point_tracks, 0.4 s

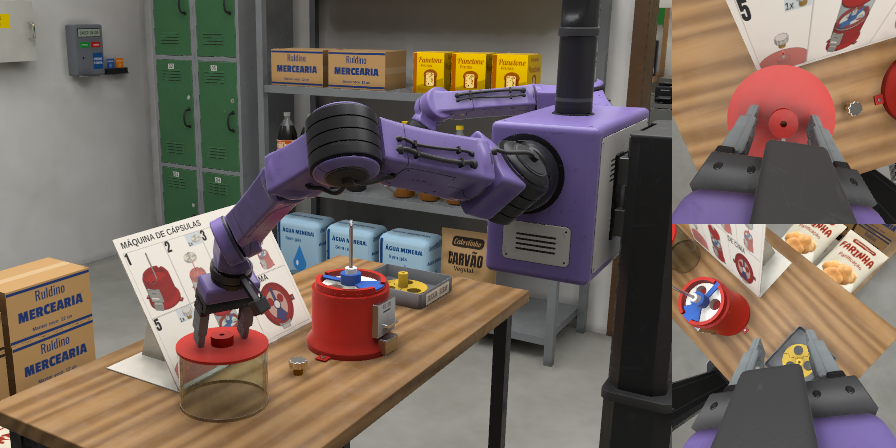R 117 -97 1895, -54 84 2, -32 -23 92, 60. L -199 189 1410, -19 81 55, 87 -12 48, 70. Base. Camera 1420, 0 -97 -25
0: (413.2, 138.1, 1.893)
1: (391.7, 184.7, 1.859)
2: (378.7, 178.4, 1.932)
10: (228.7, 278.6, 1.343)
11: (244.3, 327.3, 1.432)
12: (195.8, 337.0, 1.388)
base: (0.000, 0.000, 0.000)

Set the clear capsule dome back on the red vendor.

0: (413.1, 138.1, 1.893)
1: (391.6, 184.7, 1.859)
2: (378.7, 178.4, 1.933)
10: (228.8, 278.6, 1.344)
11: (229.2, 330.3, 1.418)
12: (211.7, 333.9, 1.402)
